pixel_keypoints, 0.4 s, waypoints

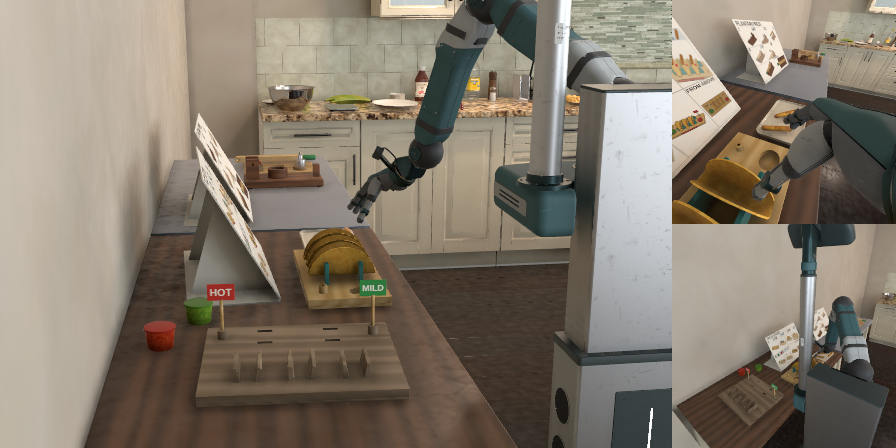R 49 -27 2006, -58 80 13, -12 -25 96, 96, tips 15 -12 123, 22 105 125, 4 106 125. Base. Camera 597, -1 -97 -25

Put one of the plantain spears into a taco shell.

R550419501524490501517473501t500500500i500502500m500500500 B614500500
